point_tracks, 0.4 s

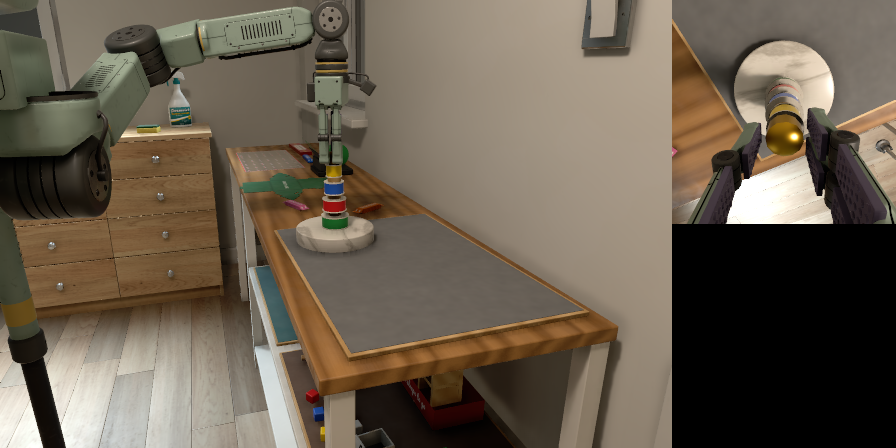R -6 -145 1003, 2 95 31, -18 31 -94, 38. Base. Camera 369, -2 -95 -31
0: (331.2, 89.5, 0.966)
1: (334.8, 148.7, 1.030)
2: (329.6, 153.6, 0.976)
base: (0.000, 0.000, 0.000)

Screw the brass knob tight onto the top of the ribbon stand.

0: (330.9, 89.2, 0.966)
1: (322.9, 149.2, 1.024)
2: (341.6, 152.5, 0.982)
